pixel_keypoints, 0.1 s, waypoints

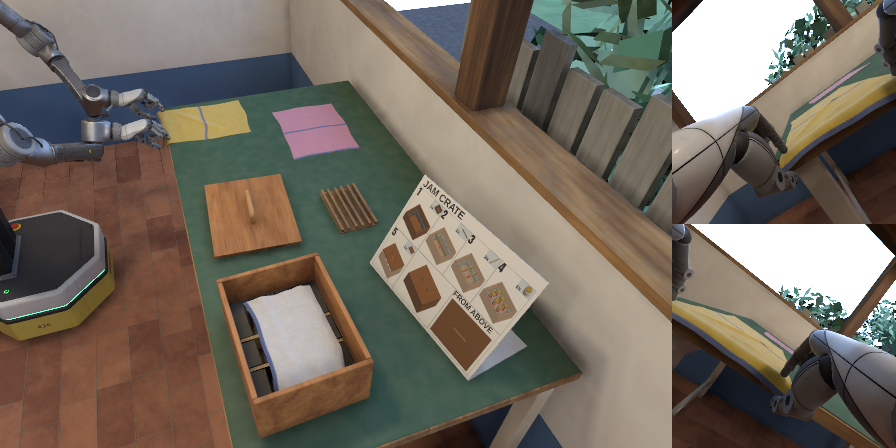R -645 -306 1839, 55 45 70, 76 -61 -20, 19, tips 15 26 134, 16 76 135, 7 47 80, -11 43 71. L -717 -443 1985, 55 45 70, -76 62 20, 18, tips 15 -27 134, 17 -75 135, 7 -47 81, -11 -43 71. Base. Camera 1046, 2 -73 -68

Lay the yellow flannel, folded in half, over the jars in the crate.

R300348501323382502331369500t500500500i500500500m500500500r500500500 L296307502320337501324331502t500500500i500500500m500500500r500499501 B500500500
